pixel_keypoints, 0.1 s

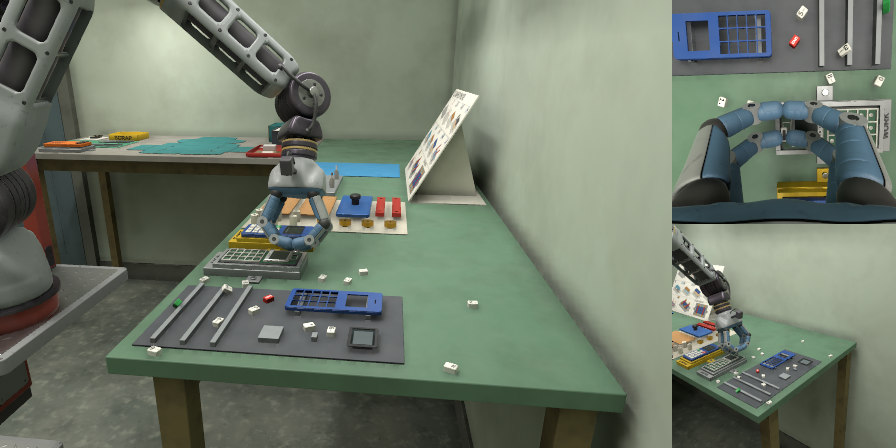R -68 43 775, -5 99 -10, -99 -3 12, 0, tips 18 -7 130, 18 6 130, -18 9 131, -18 -10 131. Base. Camera 1141, 0 -95 -31

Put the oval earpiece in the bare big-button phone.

R460432499461541498449540498t500502499i500498499m500496498r500504498 B500500500
